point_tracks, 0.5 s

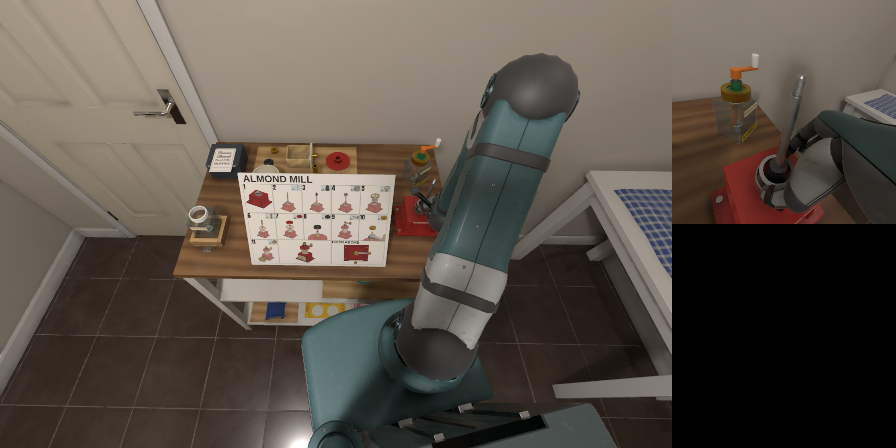R 281 -62 918, -29 11 95, 81 -50 30, 24, tips 15 19 124, 15 74 125, 6 44 67. Base. Head -12 58. Camera 1703, 0 -52 -85
0: (449.3, 195.7, 0.804)
1: (419.1, 206.7, 0.911)
2: (429.2, 199.9, 0.925)
3: (0.015, 0.019, 0.124)
4: (0.015, 0.074, 0.125)
5: (0.006, 0.044, 0.067)
base: (0.000, 0.000, 0.000)
head: (-0.202, 1.019)

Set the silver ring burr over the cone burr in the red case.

0: (449.4, 195.7, 0.804)
1: (416.9, 208.2, 0.908)
2: (431.4, 198.5, 0.927)
3: (0.015, 0.001, 0.124)
4: (0.015, 0.091, 0.126)
5: (0.007, 0.044, 0.070)
head: (-0.200, 1.020)
